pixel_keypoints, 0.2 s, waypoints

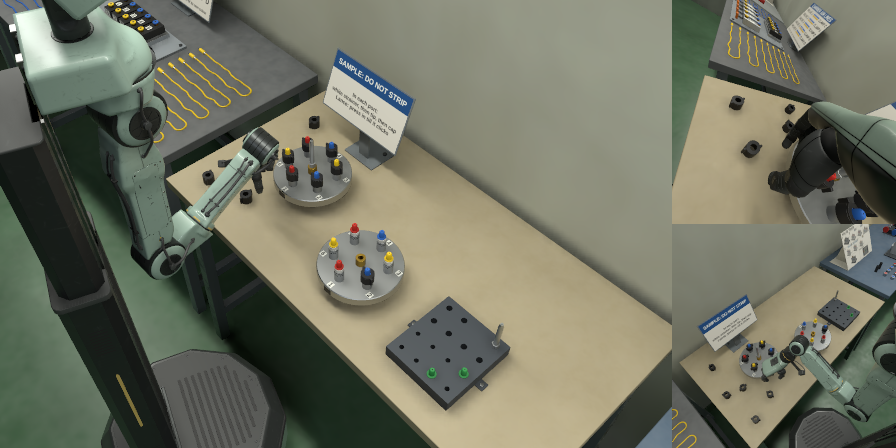R -211 -122 1905, 0 66 75, -12 -74 66, 28, tips 19 23 149, 19 89 149, 8 53 89, -13 48 79. Base. Camera 2328, 0 -66 -75

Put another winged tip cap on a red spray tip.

R409384516415440516413426513t500500500i500500500m500500500r500500500 B500500500
